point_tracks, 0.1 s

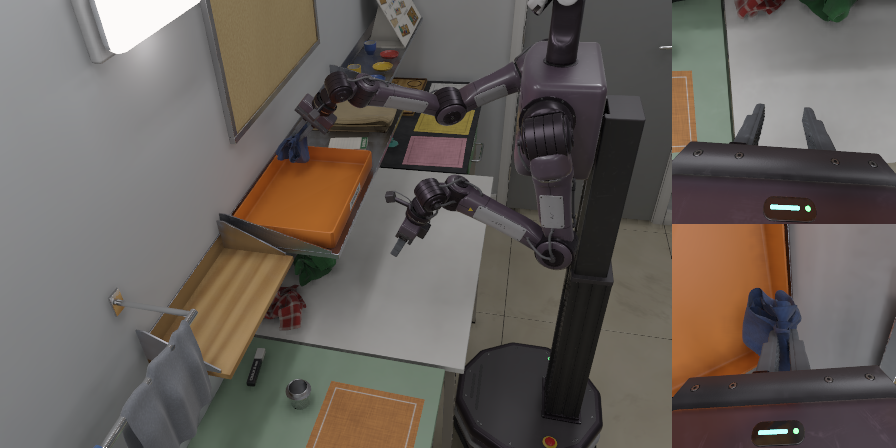R -110 -262 1751, -56 53 63, -78 -60 -18, 11. L 174 60 1645, -31 65 70, 41 -57 71, 46. Base. Camera 1324, -8 -80 -59
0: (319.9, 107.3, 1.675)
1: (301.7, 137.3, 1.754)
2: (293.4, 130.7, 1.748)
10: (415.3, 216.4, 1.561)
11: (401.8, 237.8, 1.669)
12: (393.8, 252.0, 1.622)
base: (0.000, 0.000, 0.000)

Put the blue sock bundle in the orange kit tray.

0: (319.4, 108.7, 1.679)
1: (300.6, 138.1, 1.757)
2: (293.6, 132.4, 1.752)
10: (415.2, 216.4, 1.562)
11: (401.7, 237.8, 1.669)
12: (393.7, 252.1, 1.622)
